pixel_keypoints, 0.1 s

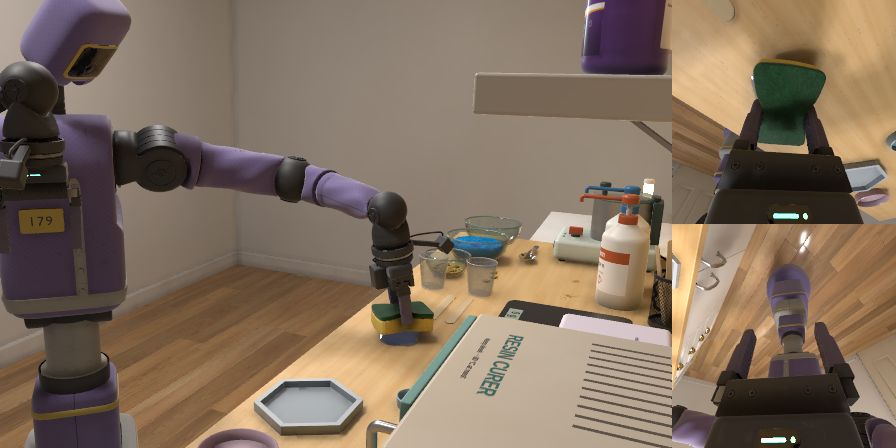R -356 20 776, -2 97 23, -94 6 -32, 68. L 111 148 1092, 15 95 27, 23 23 -95, 45. Camera 438, 2 -97 -23

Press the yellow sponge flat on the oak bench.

R198375500245519500166526500 L555529500570638503558619498
